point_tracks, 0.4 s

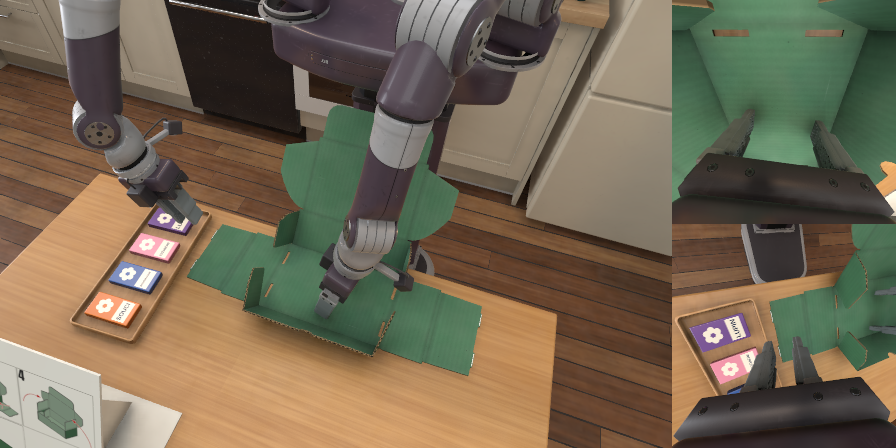R -270 -18 832, 34 58 74, 89 6 -46, 26. L 0 123 831, -22 52 83, -51 66 -55, 79. Base. Camera 741, 1 -63 -78
0: (143.3, 168.8, 0.743)
1: (176.9, 212.6, 0.842)
2: (195.5, 213.9, 0.821)
10: (351.1, 261.5, 0.731)
11: (320.4, 312.0, 0.804)
12: (348.5, 271.3, 0.858)
base: (0.000, 0.000, 0.000)

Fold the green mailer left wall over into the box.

0: (166.0, 200.3, 0.790)
1: (175.9, 232.2, 0.896)
2: (196.7, 239.1, 0.887)
10: (351.4, 263.9, 0.737)
11: (320.1, 313.8, 0.809)
12: (348.1, 273.0, 0.863)
